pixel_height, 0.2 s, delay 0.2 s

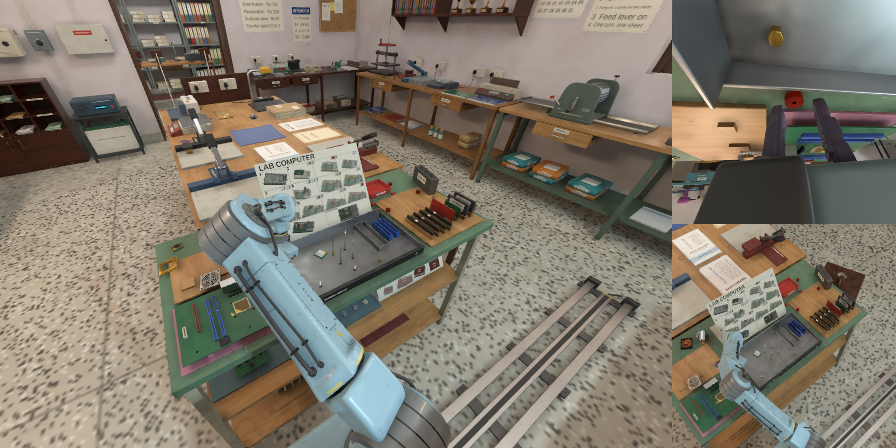R -199 636 611, -15 97 -19, 78 -1 -62, 29. Base. Camera 667, 0 62 79, 100 0 0

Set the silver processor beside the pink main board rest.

R273252071499500500506
